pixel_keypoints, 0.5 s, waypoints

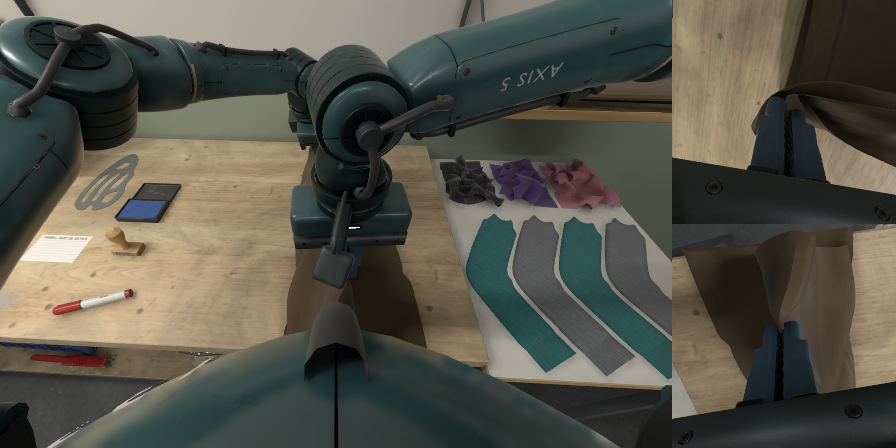R 13 54 348, 0 65 76, -100 4 -3, 3. L -40 -182 651, 10 33 94, -2 94 -33, 3. Base. Head 0 49. Camera 1184, 0 -65 -76

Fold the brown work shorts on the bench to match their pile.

R562490588552579563539580564 L485350526495400526495391520 B500500500
